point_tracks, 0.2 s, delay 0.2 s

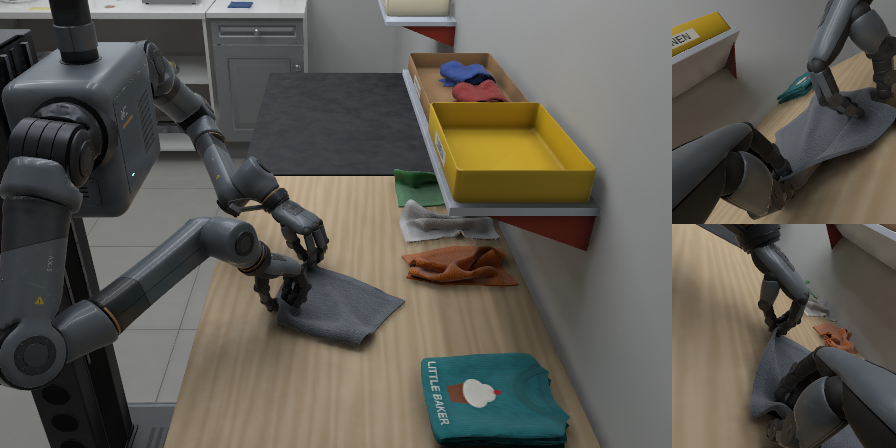R -112 150 1204, 0 86 52, 74 -35 57, 23, tips 17 27 124, 25 67 125, 6 67 125, -14 67 121. L -59 80 1330, 25 91 34, -80 -1 60, 0, tips 16 -44 122, 24 -56 124, 6 -53 124, -13 -50 121. Base. Camera 782, 0 -86 -51
0: (274.9, 248.3, 1.142)
1: (269.3, 303.8, 1.192)
2: (286.7, 294.6, 1.216)
3: (0.017, 0.027, 0.124)
4: (0.025, 0.067, 0.125)
5: (0.006, 0.067, 0.125)
6: (-0.014, 0.067, 0.121)
10: (293.1, 209.5, 1.289)
11: (304.6, 259.6, 1.336)
12: (311.7, 260.0, 1.324)
13: (0.016, -0.044, 0.122)
14: (0.024, -0.056, 0.124)
15: (0.006, -0.053, 0.124)
16: (-0.013, -0.050, 0.121)
base: (0.000, 0.000, 0.000)

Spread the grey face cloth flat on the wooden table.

0: (275.5, 242.2, 1.116)
1: (265.0, 298.2, 1.168)
2: (287.4, 287.2, 1.198)
3: (0.017, 0.021, 0.124)
4: (0.026, 0.072, 0.125)
5: (0.006, 0.072, 0.125)
6: (-0.015, 0.073, 0.121)
10: (296.9, 202.4, 1.277)
11: (307.5, 252.9, 1.326)
12: (314.8, 253.4, 1.315)
13: (0.022, -0.074, 0.104)
14: (0.022, -0.035, 0.114)
15: (0.006, -0.044, 0.119)
